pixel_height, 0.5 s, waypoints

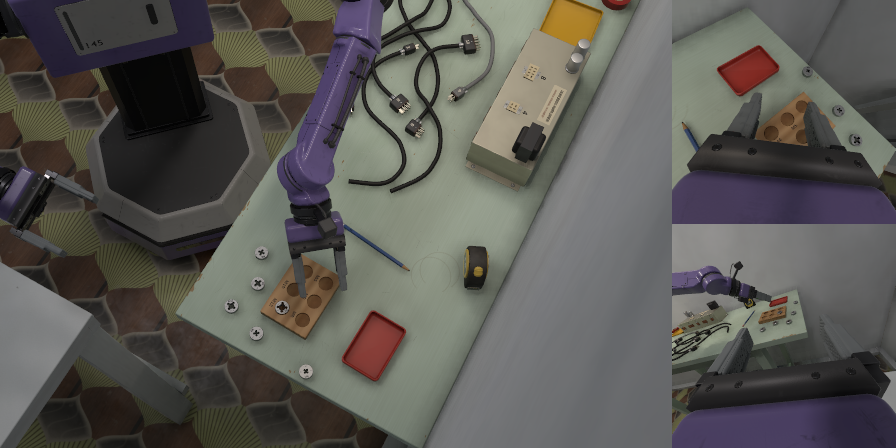R -427 1222 505, 90 7 -43, -44 14 -89, 94. L -6 1282 417, 13 66 -74, -98 0 -18, 60. Camera 1368, 1 92 38, 100 -1 0

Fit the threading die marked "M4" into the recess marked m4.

R073222145500500500500 L319296083501500500481
